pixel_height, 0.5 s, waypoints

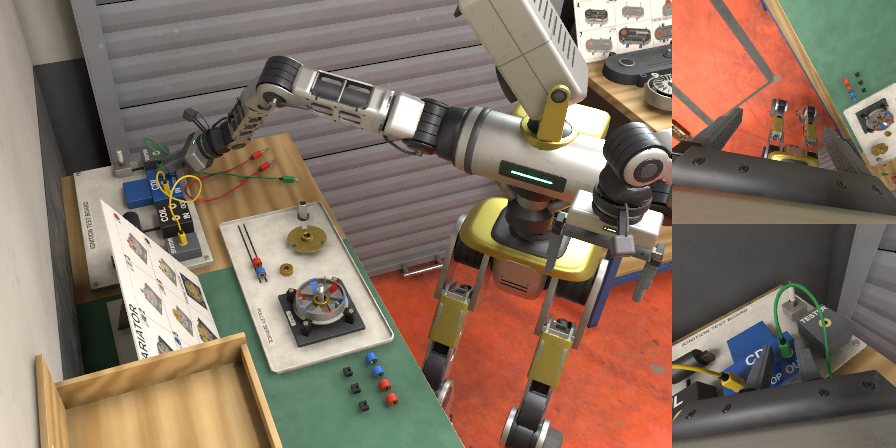R -409 1032 1397, -86 50 7, 9 1 100, 30. L 363 709 704, 0 100 0, -89 0 46, 110. Base. Camera 1096, 0 66 75, 100 0 0

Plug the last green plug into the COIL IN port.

R195124176492510445500 L593276387
